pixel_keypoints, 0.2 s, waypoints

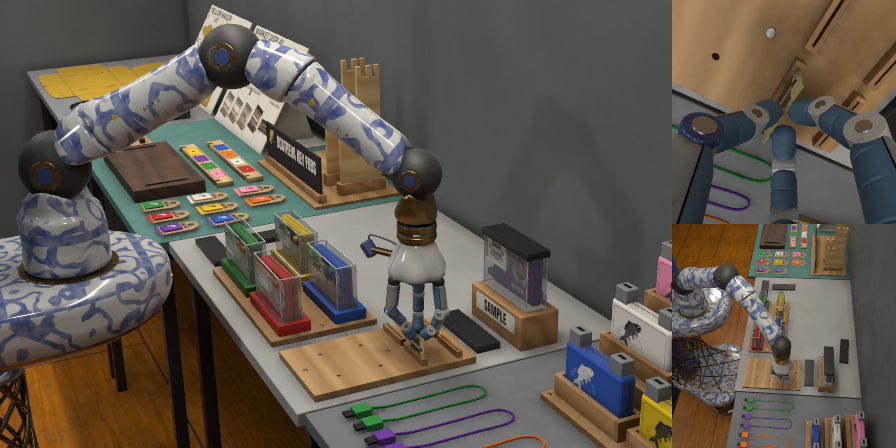R 125 162 1598, 3 93 36, 92 -16 35, 9, tips 0 -11 147, 11 6 147, -12 7 147. Base. Camera 780, -4 -93 -35

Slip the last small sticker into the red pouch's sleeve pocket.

R578550500573658501585654499t500506500i495497500m505497500 B500500500
